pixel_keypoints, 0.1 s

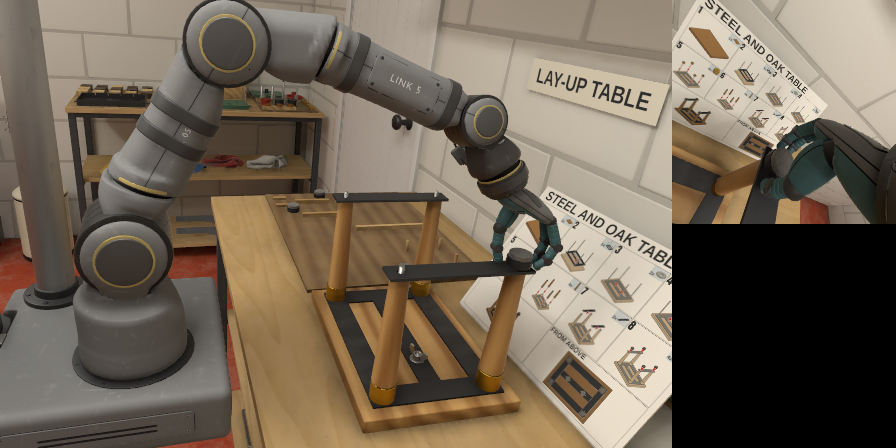R 260 48 730, -10 91 40, 99 11 2, 41, tips 13 12 104, 20 65 105, 5 66 105. Base. Camera 571, 9 -91 -40

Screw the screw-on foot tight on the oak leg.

R702429497668553476696542519t500500500i500499500m500499500
